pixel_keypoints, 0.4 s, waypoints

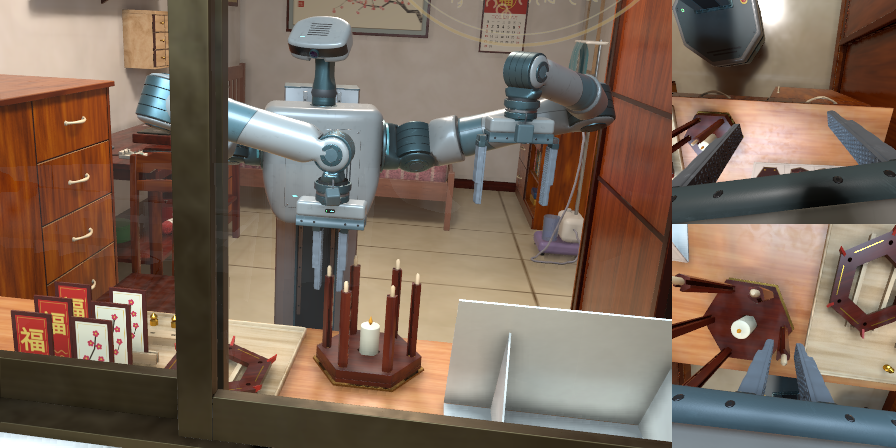R -14 115 1337, -4 96 28, -99 -8 13, 32. L 361 -53 1420, -4 96 28, 100 3 6, 128. Base. Camera 655, 4 -96 -28

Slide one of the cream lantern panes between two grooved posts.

R491458488502550488476547488 L679374500 B500500500
